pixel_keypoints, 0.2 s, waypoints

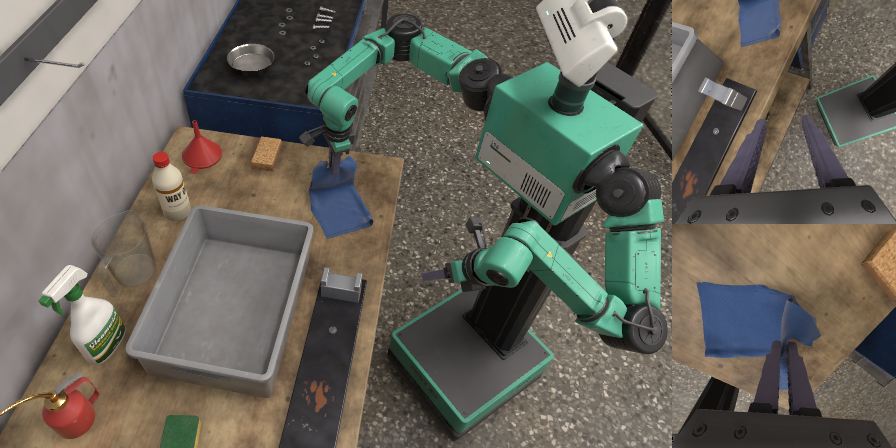R -6 -145 1423, -7 53 85, -36 -81 47, 8. L 216 105 1153, -33 16 93, 93 -13 35, 46. Camera 1116, 2 -63 -77

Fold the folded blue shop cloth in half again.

R502376497499424499497416496 L633566500
